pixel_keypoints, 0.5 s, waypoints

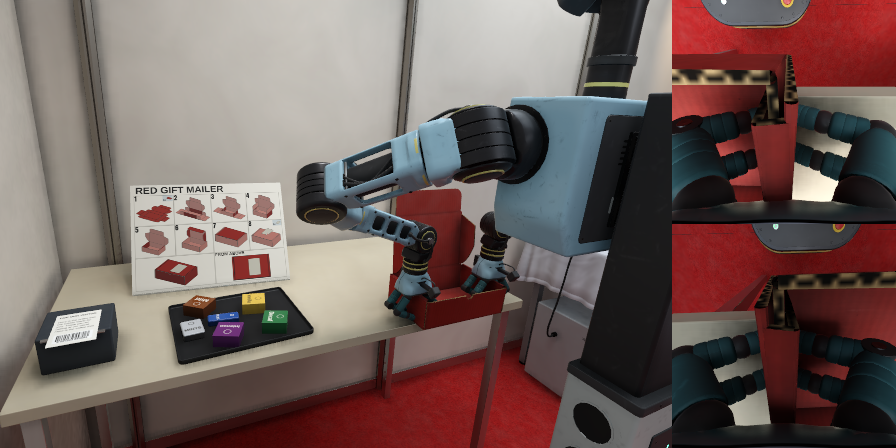R 403 217 1063, -7 96 26, -92 4 -40, 4, tips 18 -12 106, 19 8 105, -19 8 104, -19 -12 105. L 187 239 968, -1 95 30, -92 10 -38, 4, tips 19 10 106, 19 -10 105, -19 -10 105, -19 10 104. Base. Camera 1273, 4 -96 -28

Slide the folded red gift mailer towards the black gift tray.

R651563504646624502642625505t500501500i500497500m500499500r500503500 L576578501570645502575643499t500496498i500506496m500507496r500493497 B500500500
